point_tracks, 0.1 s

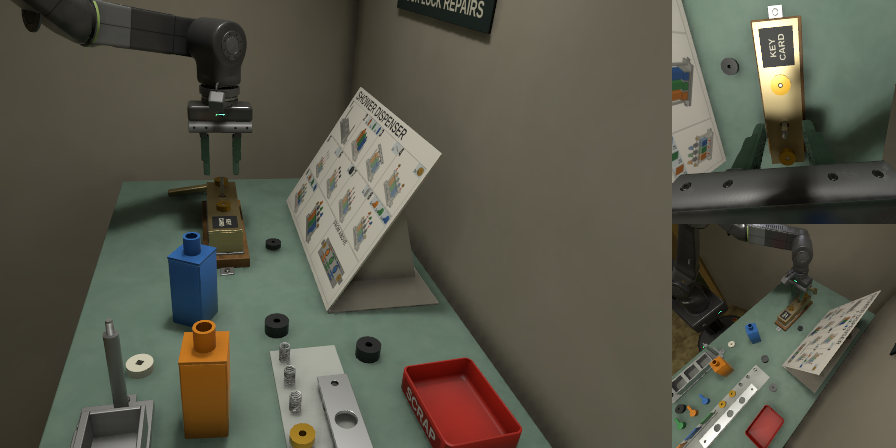R -215 -106 979, -7 90 43, -97 4 -24, 42. Camera 498, 8 -89 -45
0: (218.9, 102.7, 0.927)
1: (237.2, 166.5, 0.986)
2: (203.5, 166.8, 0.971)

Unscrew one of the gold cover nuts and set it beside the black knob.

0: (220.5, 110.6, 0.896)
1: (238.5, 177.6, 0.948)
2: (205.0, 174.2, 0.950)
